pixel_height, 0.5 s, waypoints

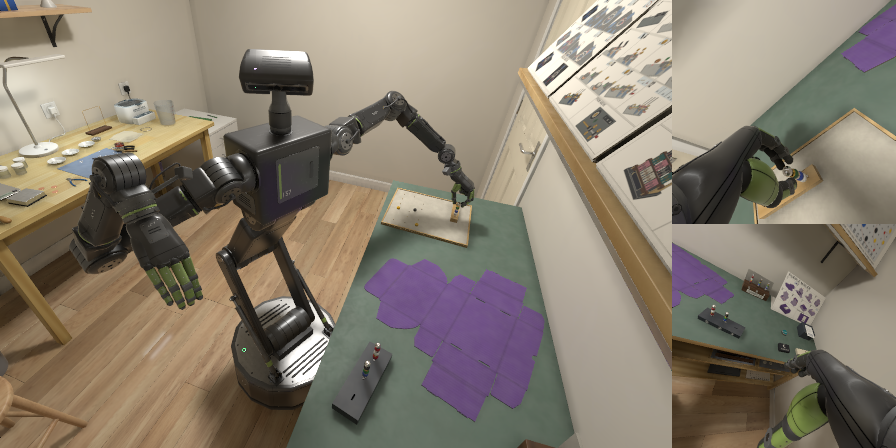R -275 493 450, 0 100 0, 72 0 -69, 96, tips 15 -12 123, 21 106 124, 4 106 125, -13 107 122, -28 104 102. L 574 737 1177, 0 100 1, -93 0 38, 17, tips 15 -31 124, 24 -64 126, 6 -63 125, -10 -40 61, -22 -40 56. Base. Camera 835, 4 60 80, 100 -6 0

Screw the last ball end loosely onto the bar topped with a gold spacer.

R180279342500500500500t500500500 L458202098500451500501t500500500i500500500m500500500r500500505l501500503 B500500500
